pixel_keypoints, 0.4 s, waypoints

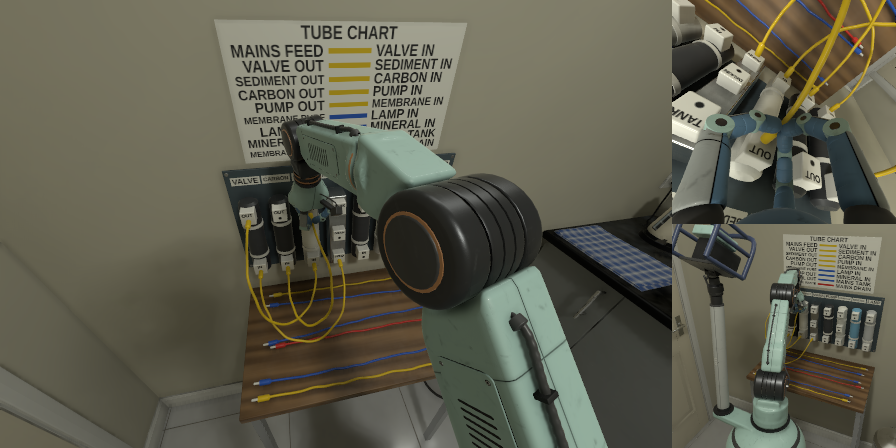R -69 -2 670, -4 64 77, -96 20 -22, 0, tips 0 -12 133, 3 3 134, -7 5 133. Base. Head -8 36. Camera 1547, 0 -81 -59

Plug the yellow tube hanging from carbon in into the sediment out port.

R472446511483491516463498504t500529471i467479449m530481455 B500500500 E500500
